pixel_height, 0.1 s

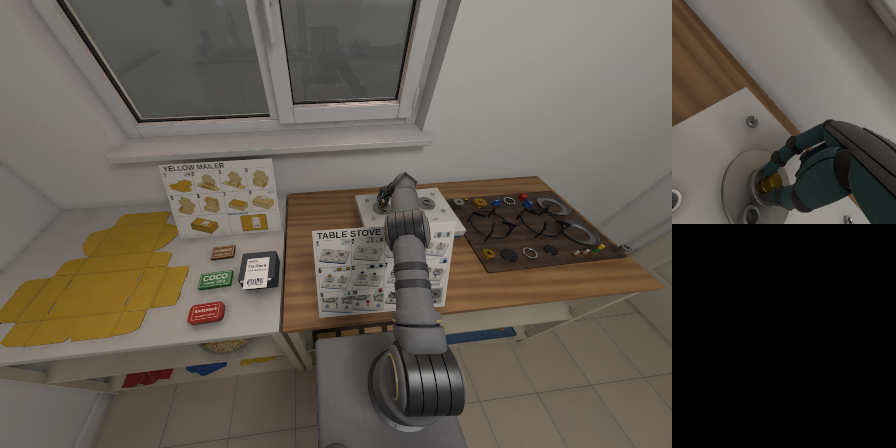R 202 664 699, 0 100 0, -14 0 99, 0, tips 4 30 104, 23 45 104, 5 38 58. Base. Head -6 49. Camera 753, 0 75 66, 100 0 0

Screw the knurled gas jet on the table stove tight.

R382202089t510507499i496492497m500500499 B500500500
